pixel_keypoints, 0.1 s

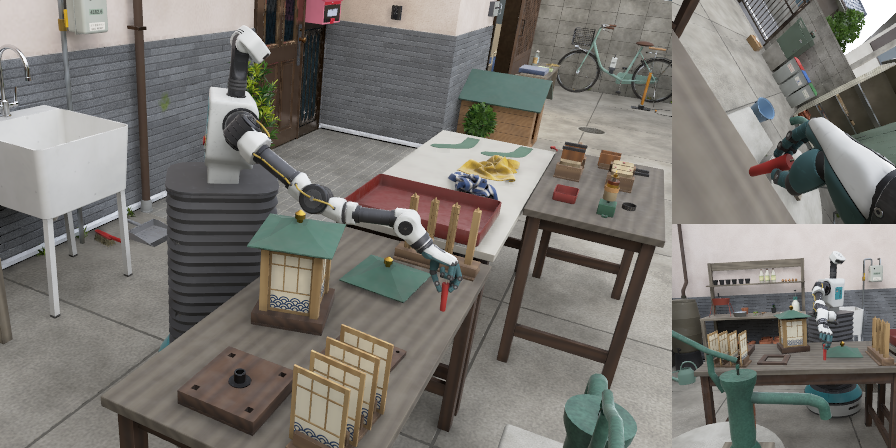R 330 191 1877, 7 99 12, 99 -5 -14, 15, tips 15 28 125, 24 57 126, 6 60 125, -9 38 59, -21 40 54. Base. Camera 1758, 8 -91 -40

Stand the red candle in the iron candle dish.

R612518480609578480617579480t502510498i498494498m500497499r500500500l501500501 B500500500
